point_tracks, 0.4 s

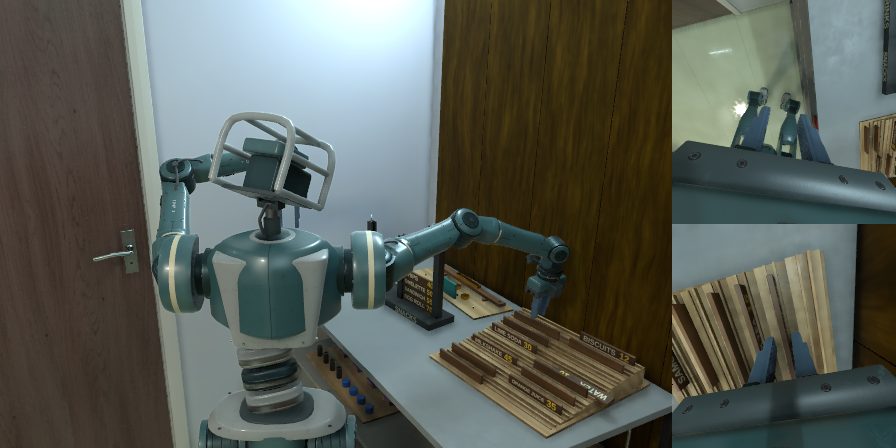R 591 256 1744, -7 89 45, 86 -18 49, 21. L -137 -1 1725, 1 95 32, 100 -2 1, 36. Base. Camera 918, -1 -95 -32
0: (546.8, 275.9, 1.690)
1: (532.4, 312.4, 1.734)
2: (542.0, 309.0, 1.754)
10: (286.1, 182.3, 1.686)
11: (297.5, 222.4, 1.725)
12: (278.1, 222.8, 1.724)
base: (0.000, 0.000, 0.000)

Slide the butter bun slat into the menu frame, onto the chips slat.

0: (546.1, 280.5, 1.695)
1: (531.7, 316.9, 1.739)
2: (541.4, 313.3, 1.759)
10: (286.2, 182.4, 1.686)
11: (297.5, 222.4, 1.725)
12: (278.1, 222.8, 1.724)
